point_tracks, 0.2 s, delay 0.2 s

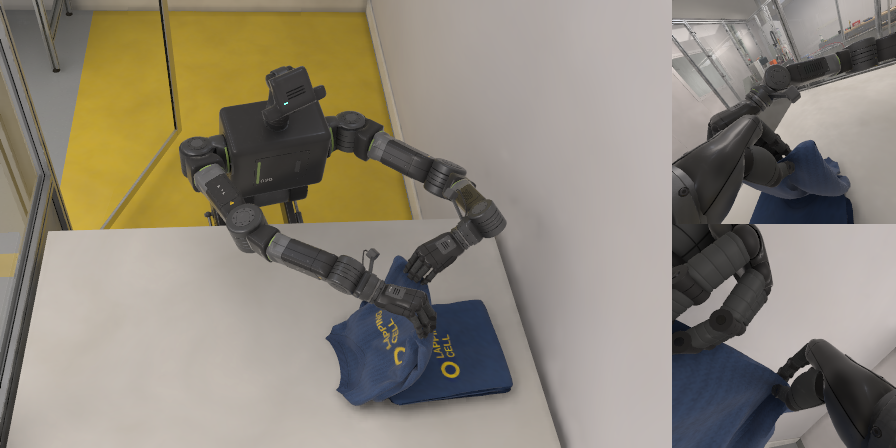R 208 233 1659, 50 77 39, 78 -22 -58, 3, tips 17 35 125, 22 53 127, 9 53 128, -13 48 122, -28 49 110. L 183 113 1760, -48 59 65, 69 -20 69, 2, tips 14 -35 125, 21 -53 126, 1 -50 126, -12 -48 121, -27 -49 109. Base. Camera 2465, 8 -65 -76
0: (401.3, 286.1, 1.613)
1: (421.5, 325.3, 1.666)
2: (430.2, 323.9, 1.653)
3: (0.017, 0.035, 0.125)
4: (0.022, 0.053, 0.127)
5: (0.009, 0.053, 0.128)
6: (-0.013, 0.048, 0.122)
7: (-0.028, 0.049, 0.110)
10: (438.2, 240.8, 1.682)
11: (412.9, 268.2, 1.767)
12: (407.3, 270.4, 1.752)
13: (0.014, -0.035, 0.125)
14: (0.021, -0.053, 0.126)
15: (0.001, -0.050, 0.126)
16: (-0.012, -0.048, 0.121)
17: (-0.027, -0.049, 0.109)
base: (0.000, 0.000, 0.000)

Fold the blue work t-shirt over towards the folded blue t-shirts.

0: (399.7, 286.4, 1.612)
1: (420.5, 325.8, 1.664)
2: (428.1, 324.5, 1.652)
3: (0.020, 0.070, 0.108)
4: (0.019, 0.030, 0.116)
5: (0.005, 0.039, 0.120)
6: (-0.013, 0.047, 0.122)
10: (436.5, 240.6, 1.681)
11: (411.0, 268.1, 1.765)
12: (405.9, 270.2, 1.751)
13: (0.019, -0.071, 0.107)
14: (0.019, -0.029, 0.115)
15: (0.004, -0.040, 0.120)
16: (-0.011, -0.045, 0.120)
17: (-0.027, -0.050, 0.109)
base: (0.000, 0.001, 0.002)
